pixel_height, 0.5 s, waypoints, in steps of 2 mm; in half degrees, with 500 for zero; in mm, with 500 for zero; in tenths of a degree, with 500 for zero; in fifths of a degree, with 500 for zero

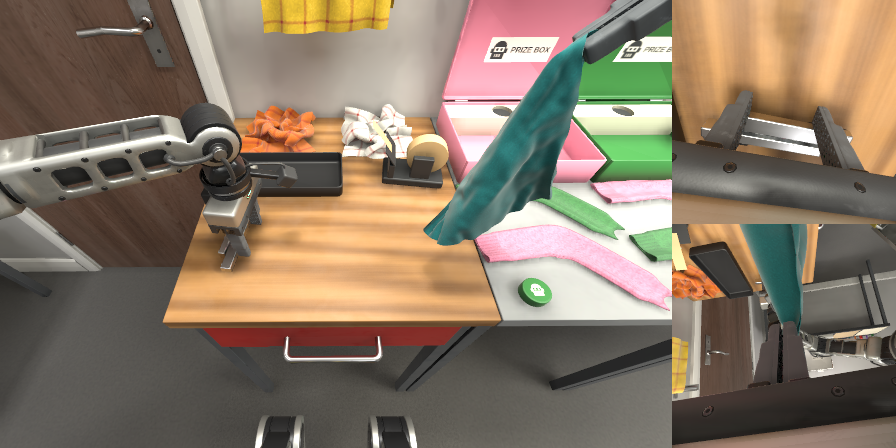R 216 100 271, -71 71 0, 5 5 -100, 2. L -155 432 315, 0 100 0, -13 0 -99, 60. Base. Head 0 52. Camera 1248, 0 79 62, 100 0 0

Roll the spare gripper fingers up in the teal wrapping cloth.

R596039574500500500498 L249233408
